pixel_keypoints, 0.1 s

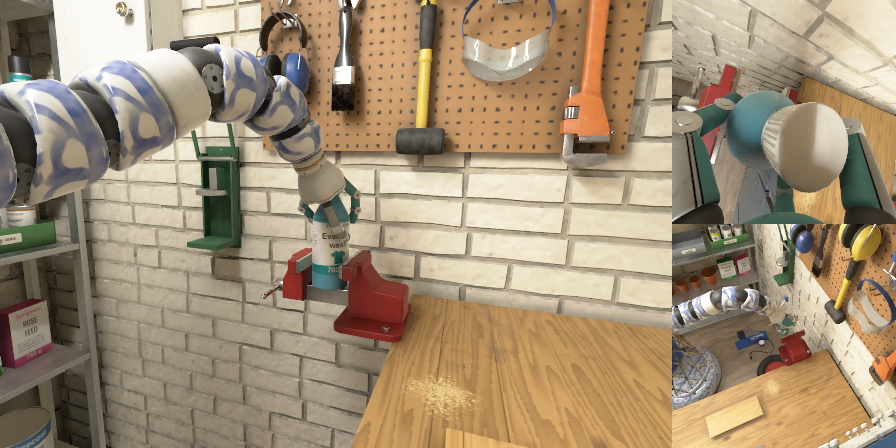R 12 1 719, 37 69 62, 86 1 -52, 59, tips 0 -59 145, 17 14 144, -28 17 145. Camera 1171, 2 -99 -17

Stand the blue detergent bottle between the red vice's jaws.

R481430500490499498521500503t500499500i501500500m499500500
